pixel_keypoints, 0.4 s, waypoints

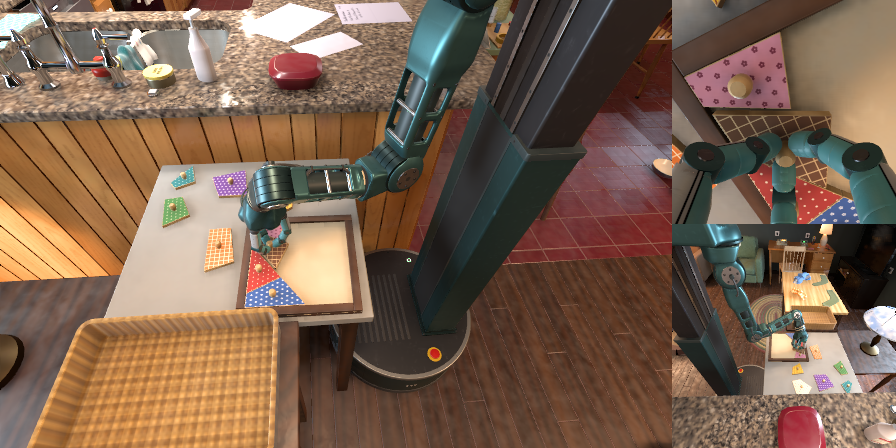R -157 45 781, -2 65 76, 64 59 -48, 9, tips 0 -11 152, 11 7 152, -12 7 152. Base. Camera 1414, 2 -63 -77

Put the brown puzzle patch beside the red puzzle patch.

R422475507429522504433530509t500515491i480488487m520488487 B500500500
